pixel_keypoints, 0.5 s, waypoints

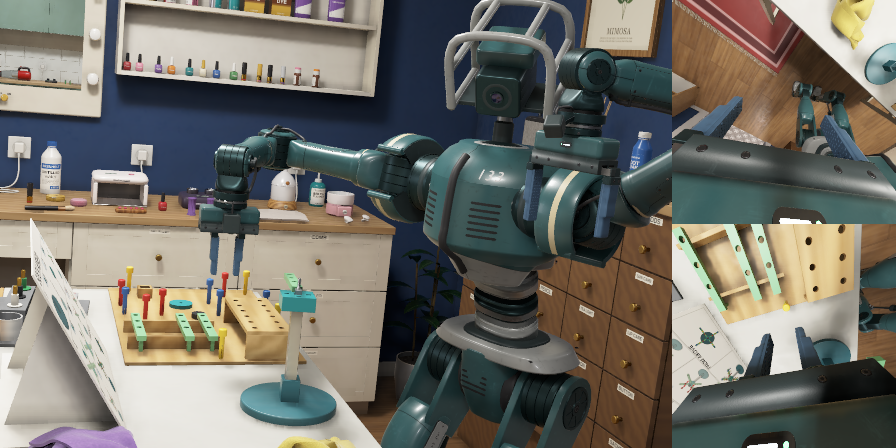R -214 86 1740, -10 98 16, 97 6 25, 32. L 323 -5 1269, -10 98 18, -64 -20 74, 110. Base. Camera 603, 10 -98 -17

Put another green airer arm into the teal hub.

R361515543344601543369602544 L739366500
